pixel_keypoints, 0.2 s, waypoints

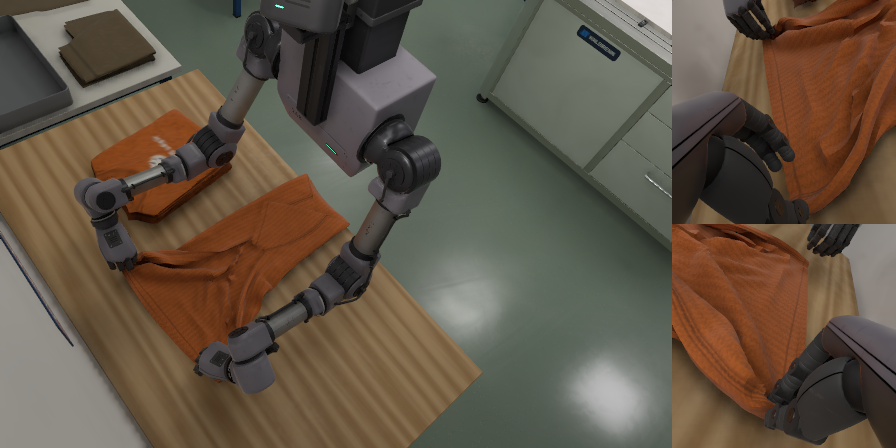R -555 100 1414, -16 53 83, 57 74 -36, 0, tips 15 35 125, 21 49 125, 5 51 126, -11 47 122, -28 49 109. L -278 346 1284, -16 53 83, 82 54 -19, 36, tips 15 -22 124, 23 -72 125, 5 -72 126, -13 -72 122, -34 -73 109. Base. Camera 1362, 16 -53 -84

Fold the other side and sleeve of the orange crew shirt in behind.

R287520500294552499295556501t504533486i499484493m500490495r500500500l500500500 L384686502395722501376699503t500501500i500500500m500500499r500500500l500499500 B500500500
